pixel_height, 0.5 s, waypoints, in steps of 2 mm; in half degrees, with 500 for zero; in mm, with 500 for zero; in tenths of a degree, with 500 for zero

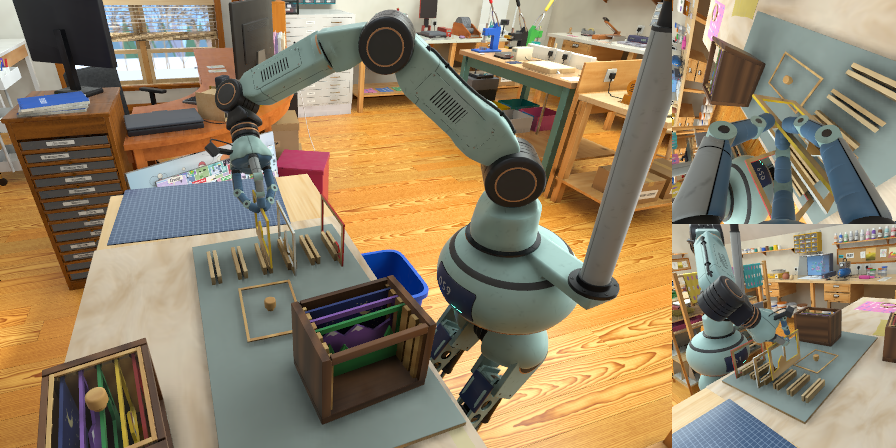R -147 421 768, 26 66 -70, -22 75 62, 8, tips 0 -21 147, 8 2 146, -6 2 146. Base. Camera 1501, 1 52 86, 100 -2 0

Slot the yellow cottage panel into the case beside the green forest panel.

R276182592500537500510t500500500i478499489m521496487 B500500500
